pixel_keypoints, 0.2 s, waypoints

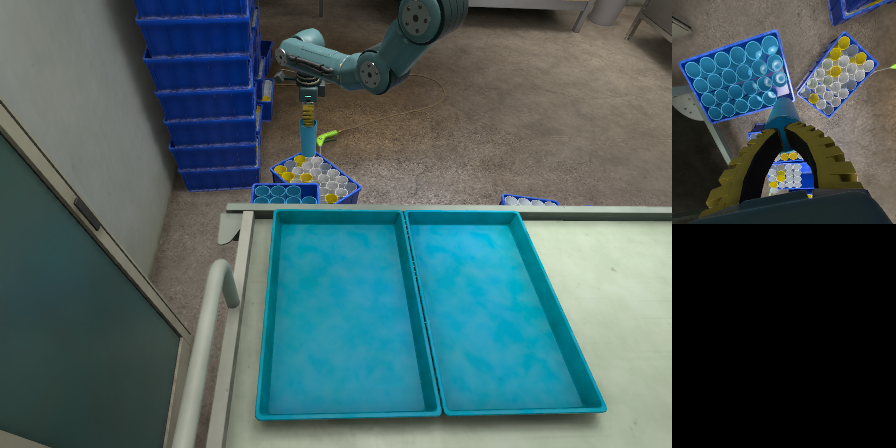R -83 -307 1204, -5 66 75, -5 -75 66, 8. Base. Camera 1299, 5 -65 -76

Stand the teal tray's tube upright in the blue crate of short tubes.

R471303514472361510472350515 B500500500
